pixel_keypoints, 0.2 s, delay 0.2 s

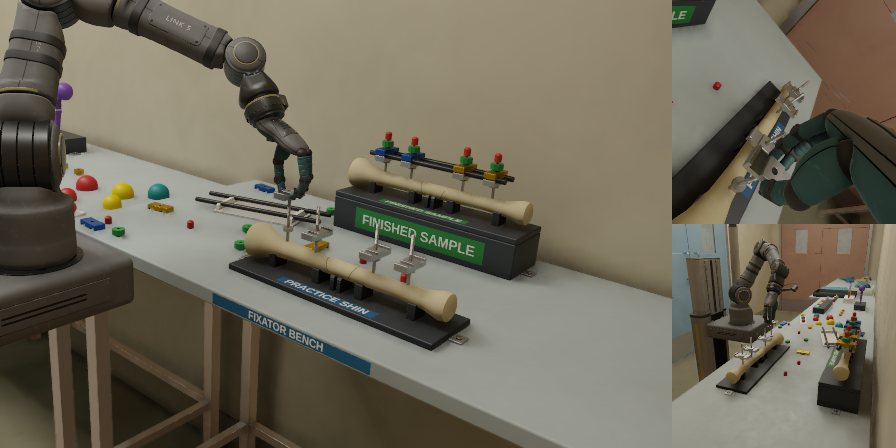R -73 -54 1053, -8 96 28, 75 25 -61, 18, tips 12 22 104, 20 52 105, 6 53 105. Base. Camera 423, 7 -95 -31

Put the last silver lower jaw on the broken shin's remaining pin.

R457375512447483507457487516t501512497i499494498m500496499 B500500500
